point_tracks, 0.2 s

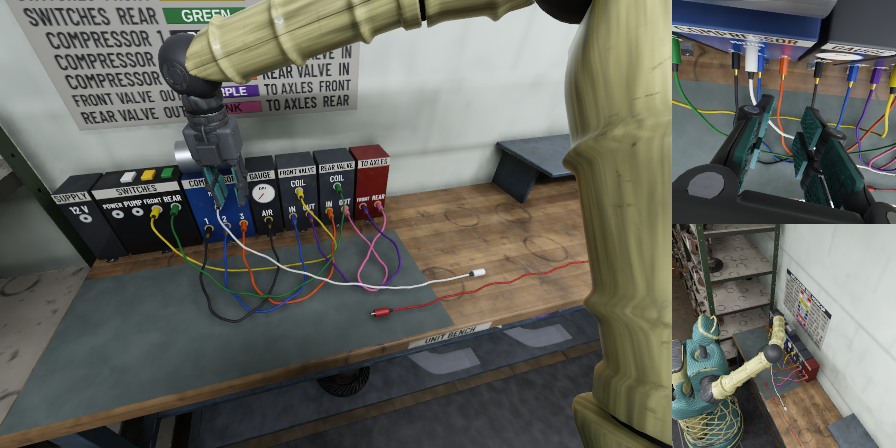R -215 -65 577, -1 72 69, 100 -3 4, 31. Head -4 39. Camera 499, 0 -78 -62
0: (213.3, 136.7, 0.494)
1: (217.6, 191.8, 0.576)
2: (243.0, 191.1, 0.578)
head: (-0.066, 0.673)

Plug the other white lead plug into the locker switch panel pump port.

0: (243.2, 143.3, 0.497)
1: (243.5, 196.5, 0.581)
2: (269.4, 197.7, 0.577)
